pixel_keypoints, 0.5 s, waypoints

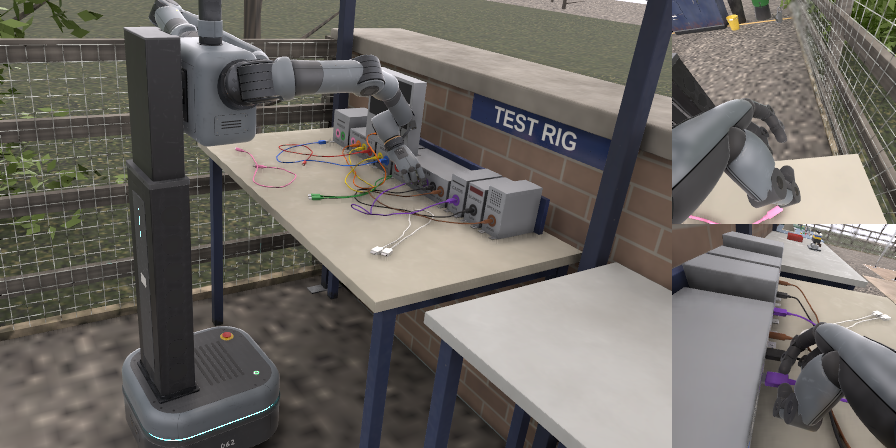R 262 -126 1991, 35 81 48, 23 42 -88, 3, tips 16 32 107, 25 57 109, 6 45 63, -14 43 56. L -406 -412 2252, -27 61 74, 72 -38 58, 18, tips 17 -22 108, 26 -70 109, 6 -44 75, -13 -40 67. Base. Camera 1568, 7 -91 -41

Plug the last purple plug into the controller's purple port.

R571393498581438499583441503t506524486i498477482m500500500r500500500 L392291500393326502382332499t500500500i501500500m500500500r500500500 B500500500
